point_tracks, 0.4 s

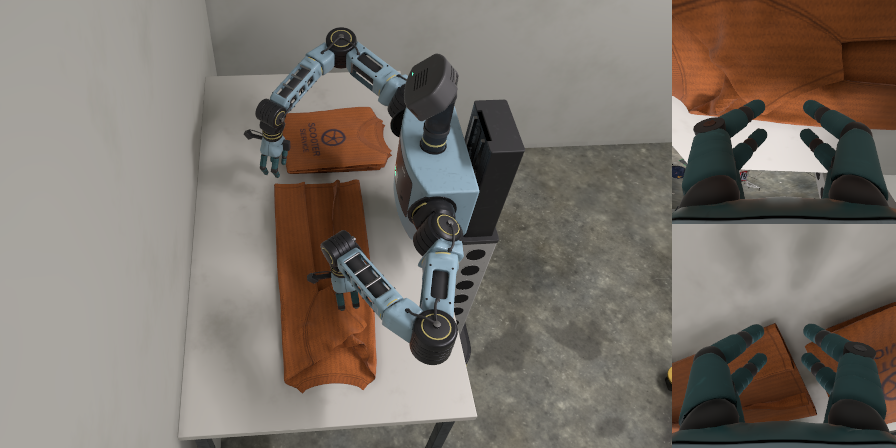R -191 -181 1909, -3 61 79, 29 -75 59, 40, tips 19 -28 131, 19 28 131, -19 28 131, -19 -28 131. L 31 191 1605, 11 61 79, -11 -78 62, 39, tips 19 28 131, 19 -28 131, -19 -28 131, -19 27 131. Base. Camera 1492, 3 -61 -79
0: (271.9, 137.8, 1.814)
1: (270.5, 172.1, 1.891)
2: (277.3, 158.7, 1.927)
3: (0.019, -0.028, 0.131)
4: (0.019, 0.028, 0.131)
5: (-0.019, 0.028, 0.131)
6: (-0.019, -0.028, 0.131)
10: (342.4, 270.6, 1.511)
11: (345.5, 286.0, 1.623)
12: (348.2, 305.2, 1.587)
13: (0.019, 0.028, 0.131)
14: (0.019, -0.028, 0.131)
15: (-0.019, -0.028, 0.131)
16: (-0.019, 0.027, 0.131)
base: (0.000, 0.000, 0.000)

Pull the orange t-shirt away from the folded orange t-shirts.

0: (272.0, 137.8, 1.814)
1: (270.6, 172.1, 1.891)
2: (277.4, 158.7, 1.927)
10: (335.5, 239.2, 1.560)
11: (336.9, 255.8, 1.673)
12: (337.2, 274.3, 1.637)
16: (-0.019, 0.028, 0.131)
